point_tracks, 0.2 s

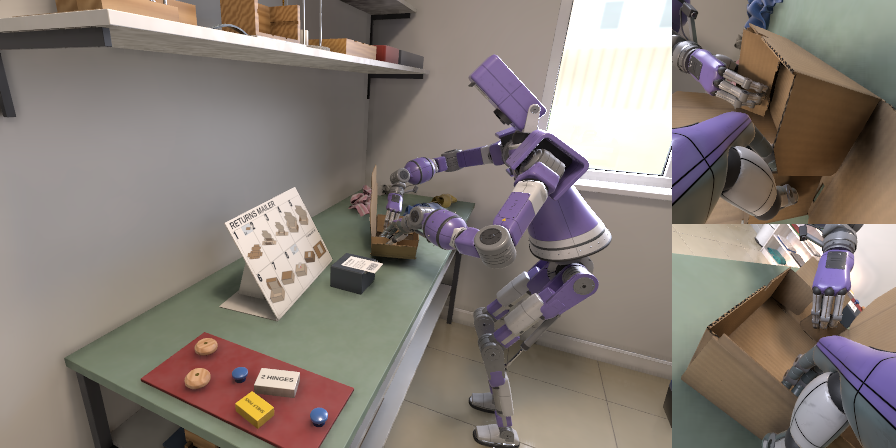R 242 9 1667, -19 92 35, -16 33 -93, 44, tips 15 20 124, 21 78 125, 4 80 125, -12 76 122. L 188 79 1456, -67 66 34, -15 33 -93, 0, tips 16 -41 123, 21 -52 126, 5 -52 125, -12 -53 120. Base. Camera 1410, 2 -94 -34
0: (397.7, 199.2, 1.624)
1: (390.9, 222.7, 1.697)
2: (390.5, 227.6, 1.637)
3: (0.015, 0.020, 0.124)
4: (0.021, 0.078, 0.125)
5: (0.004, 0.080, 0.125)
6: (-0.012, 0.076, 0.122)
10: (407.8, 223.0, 1.415)
11: (384.4, 244.8, 1.446)
12: (384.5, 242.8, 1.465)
13: (0.016, -0.041, 0.123)
14: (0.021, -0.052, 0.126)
15: (0.005, -0.052, 0.125)
16: (-0.012, -0.053, 0.120)
base: (0.000, 0.000, 0.000)

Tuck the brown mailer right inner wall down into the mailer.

0: (397.6, 199.9, 1.633)
1: (391.0, 223.4, 1.702)
2: (390.6, 227.8, 1.649)
3: (0.015, 0.024, 0.123)
4: (0.021, 0.074, 0.125)
5: (0.004, 0.077, 0.125)
6: (-0.012, 0.072, 0.122)
10: (407.7, 223.2, 1.415)
11: (384.2, 245.0, 1.446)
12: (384.4, 243.0, 1.465)
13: (0.017, -0.073, 0.106)
14: (0.019, -0.029, 0.114)
15: (0.005, -0.041, 0.119)
16: (-0.012, -0.051, 0.119)
